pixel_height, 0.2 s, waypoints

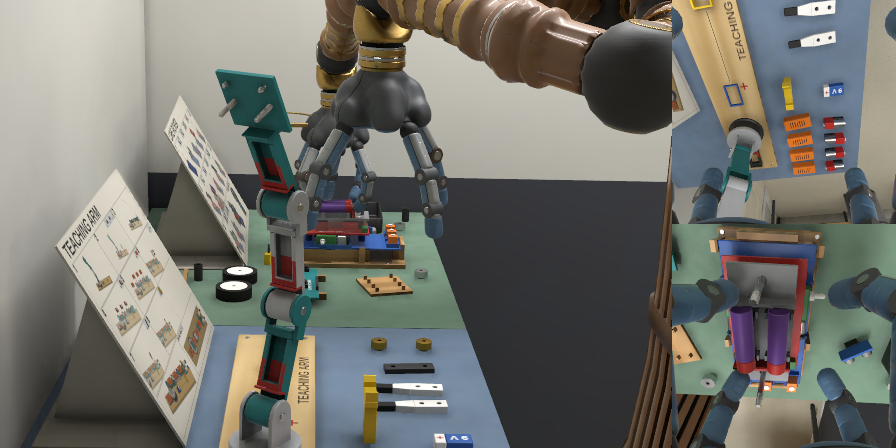R 8 533 2125, 0 100 -2, 66 2 75, 104, tips 0 -62 179, 61 0 179, 0 61 179, -63 1 179. L 62 365 1417, 0 100 0, 79 0 61, 195, tips 0 110 179, 110 0 179, 0 -110 179, -110 0 179. Base. Camera 652, 1 27 96, 100 -2 0

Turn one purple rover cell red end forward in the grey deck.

R333194124500500500501t500500500i500500499m500500500r501500500 L376205287 B500500500
